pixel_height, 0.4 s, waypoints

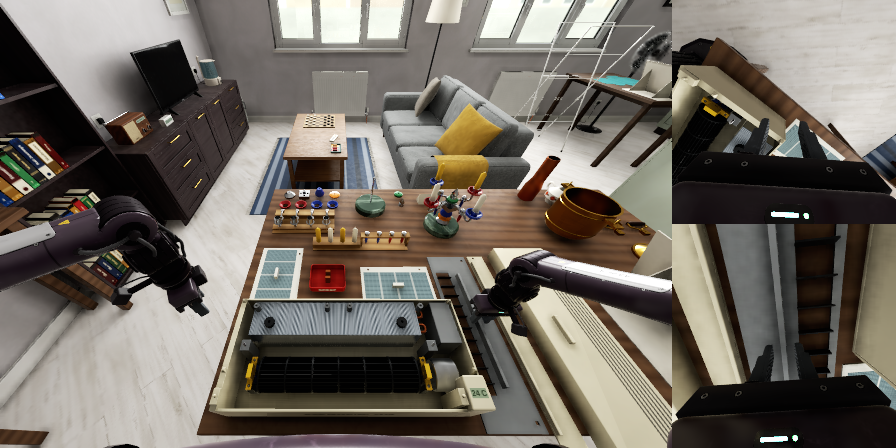R 455 718 289, 0 100 0, -100 0 0, 30. L -340 542 258, 0 100 0, -58 0 82, 42. Base. Head 0 45. Camera 755, 0 71 70, 100 0 0

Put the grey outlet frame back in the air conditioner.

R477320021500501500500 L200302212 B500500500 E501500
